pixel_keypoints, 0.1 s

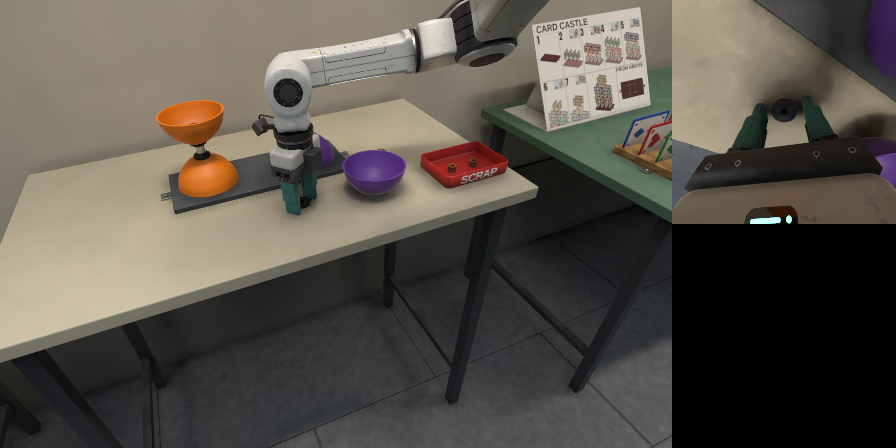R -67 -47 798, 5 79 61, 47 -55 69, 50. Base. Camera 461, -5 -79 -61

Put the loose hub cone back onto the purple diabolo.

R458380500461469518469457483 B500500500
